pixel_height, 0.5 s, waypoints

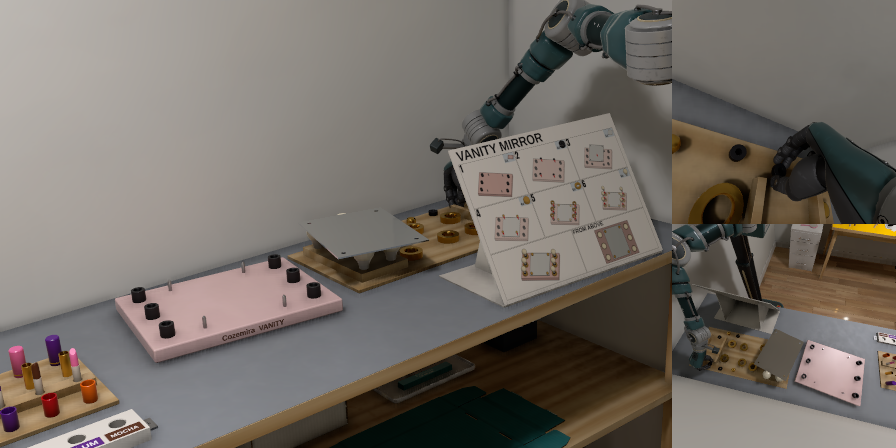R 245 653 2009, -1 100 -1, -30 0 95, 15, tips 15 28 126, 24 57 126, 6 59 126, -10 40 67, -21 39 60. Base. Camera 677, -2 32 95, 100 7 0

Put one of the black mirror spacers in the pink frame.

R456198032501500500485t501514496i499496498m500495497r500500495l500500496 B500500500
